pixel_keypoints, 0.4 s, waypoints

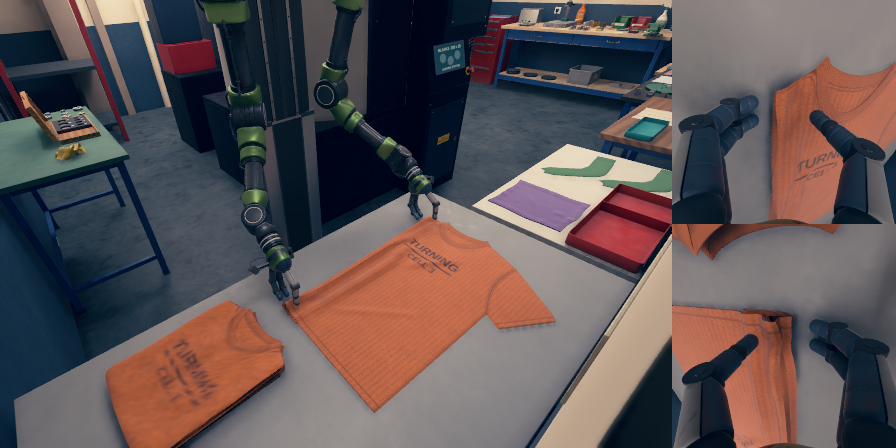R -133 205 984, 22 94 24, -60 -6 80, 56, tips 0 -38 145, 12 36 146, -12 36 146. L 335 -33 1293, 28 92 28, 57 7 -82, 56, tips 0 38 146, 12 -36 147, -12 -36 147. Base. Camera 762, -3 -82 -58

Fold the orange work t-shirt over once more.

R449531394464598434448578429t500500500i500500500m500501500 L600417425606469455591460444t500499500i500499500m500499500 B500500500
